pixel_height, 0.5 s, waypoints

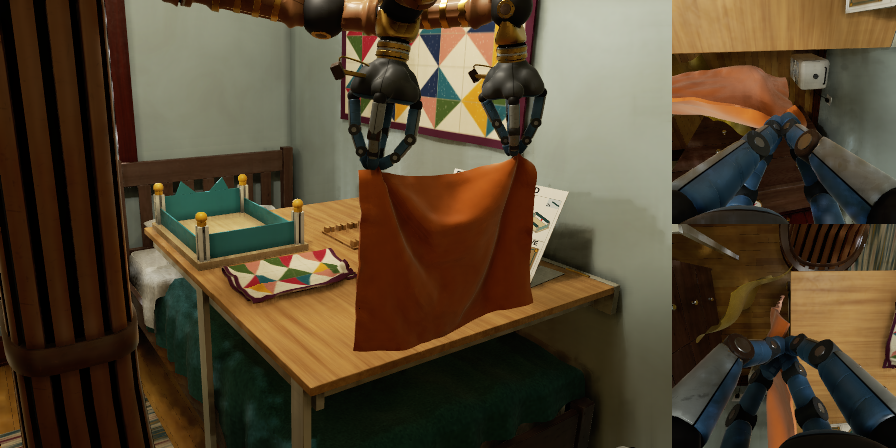R 73 191 1050, -14 99 -9, 22 12 97, 0, tips 0 -9 178, 9 1 180, -4 5 181, -16 2 176. L 385 190 1243, 14 99 9, 22 -12 97, 4, tips 0 6 182, 6 -6 182, -1 -17 179, -11 0 181. Base. Camera 645, 0 29 96, 100 -2 0

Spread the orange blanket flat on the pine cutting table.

R373159453500500501500t500525482i461499469m504460470r529499479 L513145455500500500496t500468480i456505469m501536475r540499468 B500499500
